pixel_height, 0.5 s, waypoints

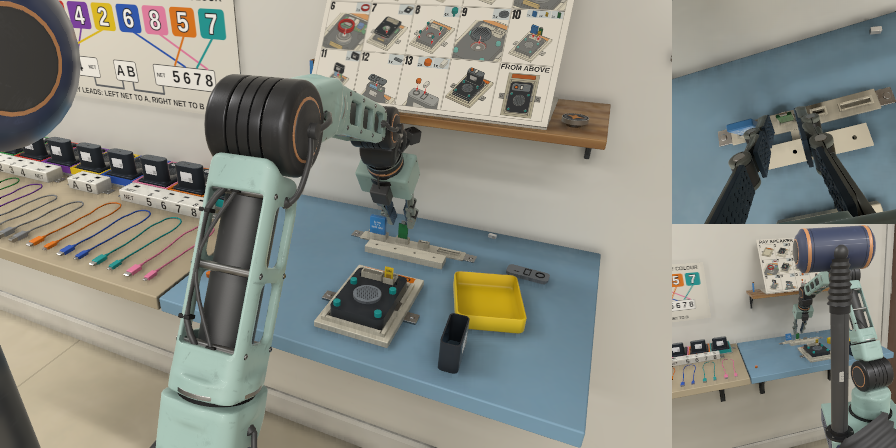R 124 503 958, 24 83 51, 90 1 -43, 28. Base. Camera 578, 0 48 88, 100 1 0

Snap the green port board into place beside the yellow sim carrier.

R402223050500500500500 B500500500
